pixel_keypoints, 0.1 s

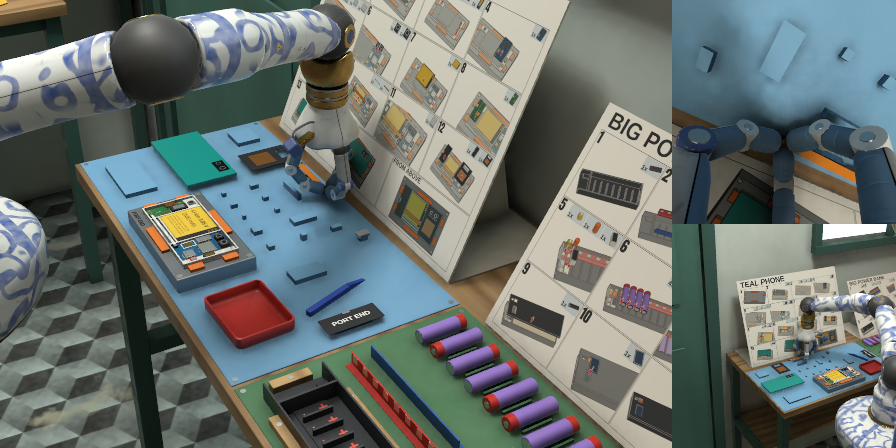R -13 -47 1394, -1 84 54, -48 -47 74, 7, tips 0 -12 132, 10 6 133, -10 6 133. Base. Camera 717, 0 -85 -53

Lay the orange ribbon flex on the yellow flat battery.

R480330485484446487478436483t500502499i497498498m503498498 B500500500
